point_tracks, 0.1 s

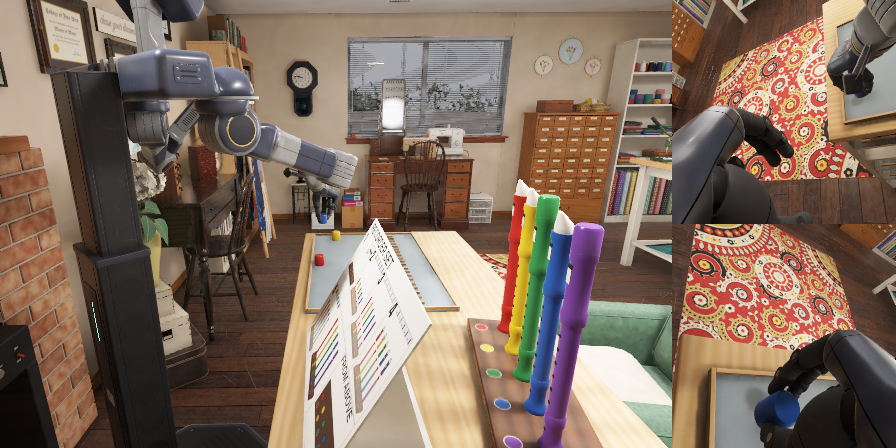R -48 -26 1480, 1 96 28, 48 -25 84, 23, tips 15 26 124, 24 63 126, 6 64 125, -10 43 56, -22 42 51. L -300 -250 1430, 1 96 28, -90 13 -42, 50, tips 15 -15 124, 23 -79 126, 7 -79 125, -10 -41 66, -21 -39 59. Base. Camera 496, -1 -96 -29
0: (321.2, 183.2, 1.446)
1: (318.7, 217.2, 1.462)
2: (324.7, 214.4, 1.498)
3: (0.015, 0.026, 0.124)
4: (0.024, 0.063, 0.126)
5: (0.006, 0.064, 0.125)
6: (-0.010, 0.043, 0.056)
7: (-0.022, 0.042, 0.051)
10: (247.6, 116.9, 1.396)
11: (240.0, 152.6, 1.415)
12: (259.5, 151.5, 1.445)
13: (0.015, -0.015, 0.124)
14: (0.023, -0.079, 0.126)
15: (0.007, -0.079, 0.125)
16: (-0.010, -0.041, 0.066)
17: (-0.021, -0.039, 0.059)
base: (0.000, 0.000, 0.000)

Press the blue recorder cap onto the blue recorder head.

0: (326.3, 181.1, 1.414)
1: (324.8, 215.2, 1.436)
2: (328.8, 213.4, 1.460)
3: (0.018, 0.049, 0.118)
4: (0.022, 0.051, 0.121)
5: (0.005, 0.054, 0.121)
7: (-0.021, 0.042, 0.051)
10: (247.7, 116.8, 1.396)
11: (240.1, 152.6, 1.415)
12: (259.5, 151.5, 1.445)
14: (0.023, -0.080, 0.126)
16: (-0.010, -0.040, 0.065)
